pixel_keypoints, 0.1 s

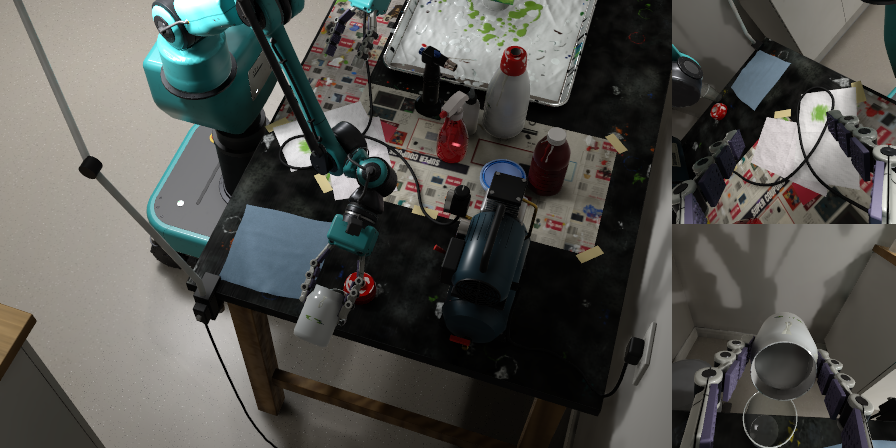R -20 146 1644, -38 92 -10, -90 -34 27, 66. L 17 -359 1879, -41 90 17, -57 -39 72, 92. Camera 1568, -4 -56 -83

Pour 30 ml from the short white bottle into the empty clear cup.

R514530508506626505472606503 L530171500492239500522259500
